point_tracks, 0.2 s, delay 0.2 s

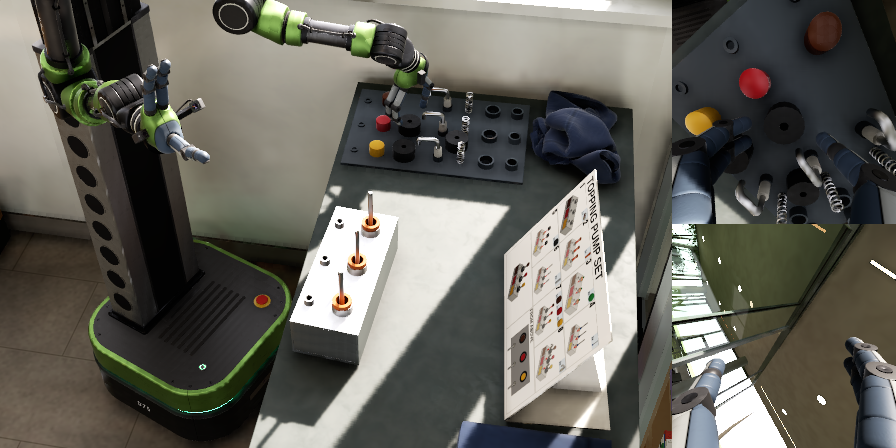R -236 -167 1467, 41 -9 -91, -44 -89 -11, 126, tips 0 -75 146, 12 74 147, -12 74 147. L 178 -274 2339, 3 70 71, 77 -47 43, 70, tips 0 44 146, 12 -43 146, -12 -43 147. Base. Camera 1551, -3 -70 -71
0: (159.0, 126.4, 1.576)
1: (200.6, 155.8, 1.476)
2: (156.7, 68.4, 1.459)
3: (0.000, -0.075, 0.146)
4: (0.012, 0.074, 0.147)
5: (-0.012, 0.074, 0.147)
10: (410.2, 68.7, 2.254)
11: (422.5, 101.6, 2.358)
12: (395.0, 117.1, 2.320)
13: (0.000, 0.044, 0.146)
14: (0.012, -0.043, 0.146)
15: (-0.012, -0.043, 0.147)
base: (0.000, 0.000, 0.000)

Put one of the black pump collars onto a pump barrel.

0: (159.3, 126.6, 1.576)
1: (201.0, 156.1, 1.476)
2: (157.1, 68.6, 1.459)
10: (410.5, 70.6, 2.257)
11: (422.4, 103.6, 2.361)
12: (395.7, 118.7, 2.323)
13: (0.000, 0.042, 0.146)
14: (0.012, -0.040, 0.146)
15: (-0.012, -0.040, 0.147)
